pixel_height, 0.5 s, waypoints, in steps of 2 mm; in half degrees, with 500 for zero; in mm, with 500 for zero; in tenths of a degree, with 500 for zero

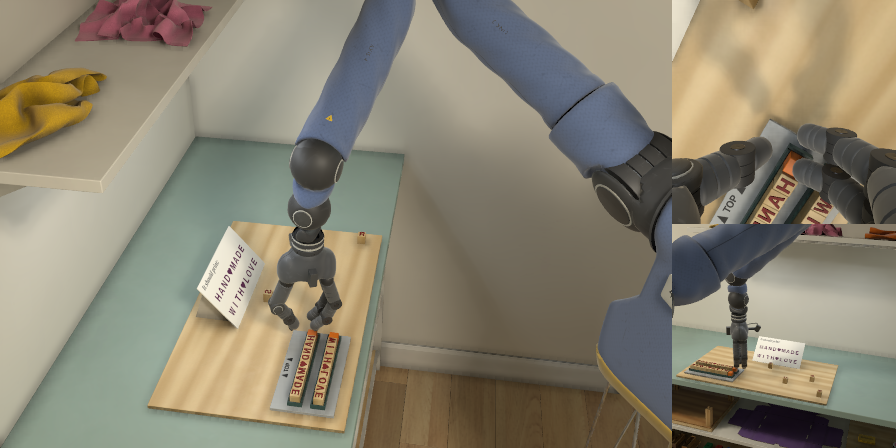R -53 1062 1218, -5 100 3, 95 4 29, 18, tips 0 -21 177, 15 20 178, -15 18 175. Base. Camera 1920, 0 57 82, 100 -1 0

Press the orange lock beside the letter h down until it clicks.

R303324421501501502504t500500500i500500500m500506506 B500500500
